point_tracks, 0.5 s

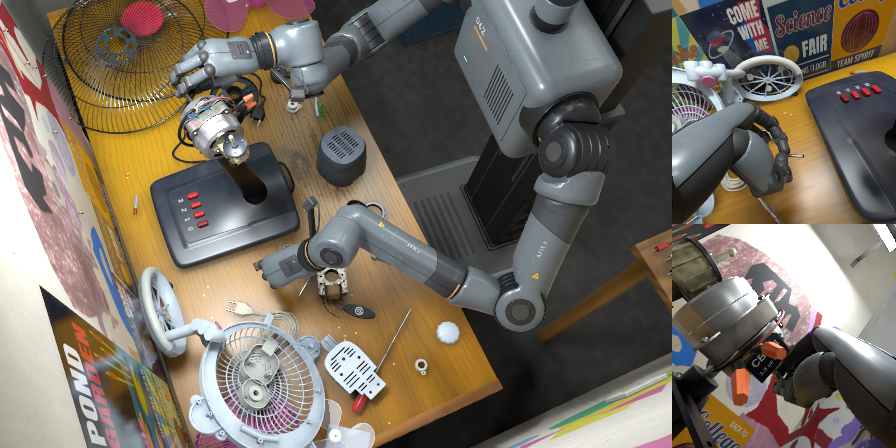R -261 -233 1147, -84 39 38, -43 -3 -90, 1, tips 17 38 123, 24 55 124, 6 56 124, -14 43 56. L -123 77 1365, -15 3 99, 86 -49 15, 0, tips 17 -39 107, 24 -50 109, 6 -45 65, -13 -42 58. Base. Camera 1384, 4 -38 -93
0: (237.7, 54.0, 1.101)
1: (187.2, 89.4, 1.156)
2: (179.6, 86.8, 1.138)
3: (0.017, 0.038, 0.123)
4: (0.024, 0.055, 0.124)
5: (0.006, 0.056, 0.124)
6: (-0.014, 0.043, 0.056)
10: (279.1, 262.2, 1.246)
11: (279.3, 258.1, 1.366)
12: (270.8, 262.9, 1.363)
13: (0.017, -0.039, 0.107)
14: (0.024, -0.050, 0.109)
15: (0.006, -0.045, 0.065)
16: (-0.013, -0.042, 0.058)
base: (0.000, 0.000, 0.000)

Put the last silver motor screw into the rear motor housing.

0: (219.2, 47.0, 1.103)
1: (176.6, 97.5, 1.150)
2: (170.1, 96.5, 1.131)
3: (0.022, 0.067, 0.109)
4: (0.023, 0.041, 0.118)
5: (0.006, 0.044, 0.118)
6: (-0.013, 0.043, 0.056)
10: (268.7, 286.3, 1.204)
11: (281.3, 245.9, 1.301)
12: (272.7, 249.8, 1.307)
13: (0.017, -0.041, 0.106)
14: (0.024, -0.047, 0.107)
